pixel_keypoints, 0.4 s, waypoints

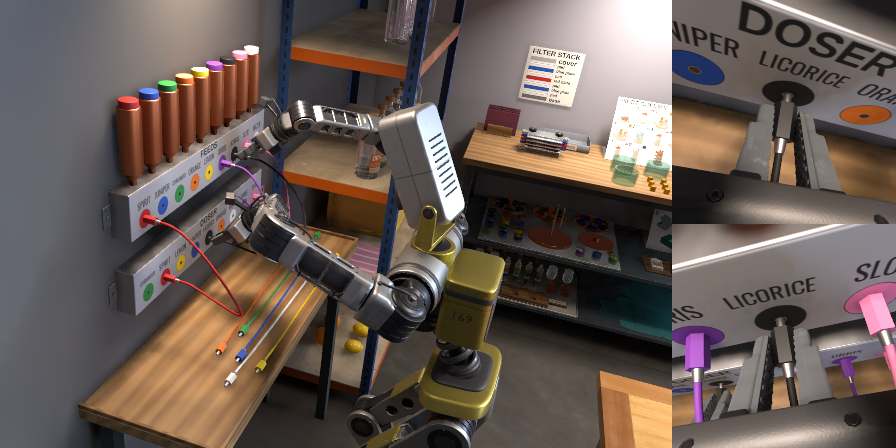R -248 -191 1727, -78 41 48, 31 -42 85, 17. L -311 37 1692, -76 36 55, 33 -52 79, 17. Base. Camera 1038, 10 -88 -46

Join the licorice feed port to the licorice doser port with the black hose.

R437362502403395506406391497 L410494502381515498378521506 B500500500
